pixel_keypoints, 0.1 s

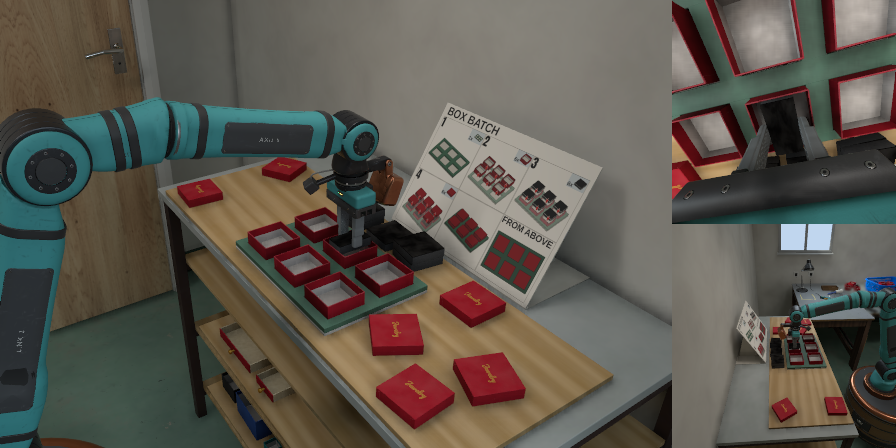R 30 25 1364, 0 86 50, -55 -42 72, 39. Camera 780, 0 -86 -50

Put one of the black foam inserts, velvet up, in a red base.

R514440500520525501506508498
